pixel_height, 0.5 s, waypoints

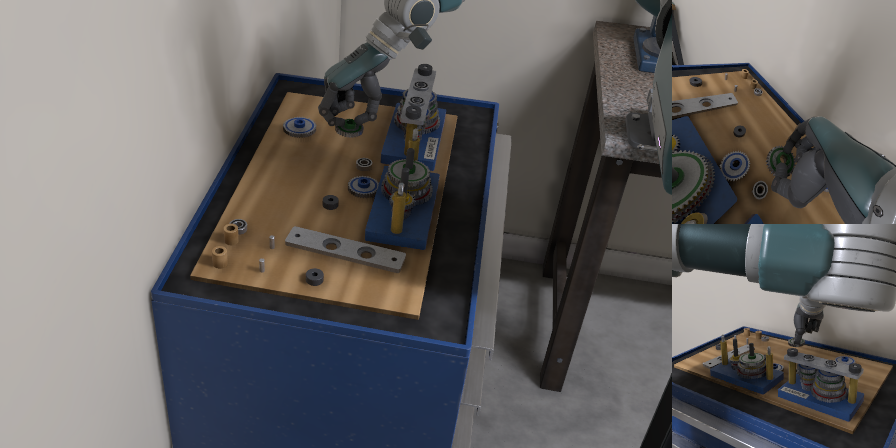R 47 735 1182, 2 98 -19, -97 -3 -24, 7, tips 18 31 107, 18 62 108, 7 45 63, -10 42 56, -22 42 51. Base. Camera 831, 2 62 78, 100 -3 0

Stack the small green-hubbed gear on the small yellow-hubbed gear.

R381148128500477500493t502523486i505479486m500499501r499502499l500499500 B500500500
